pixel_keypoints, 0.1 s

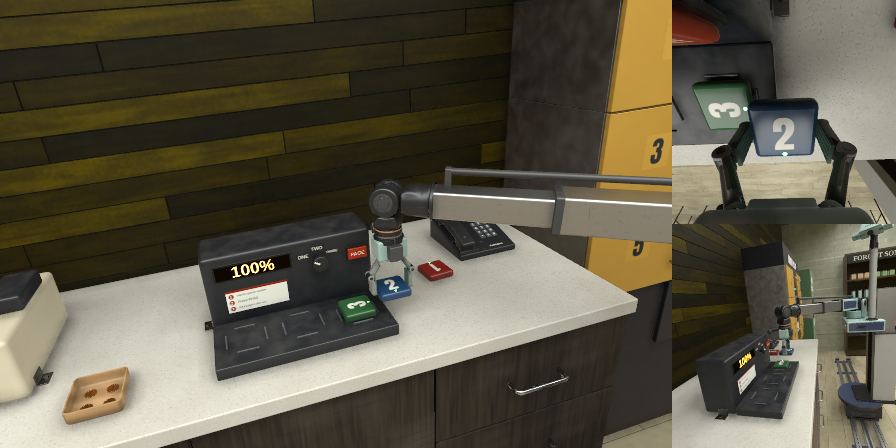R 133 151 1081, 9 92 39, 96 -19 22, 77. Base. Camera 660, -9 -92 -39

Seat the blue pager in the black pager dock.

R551525500536598501570586499 B500555500
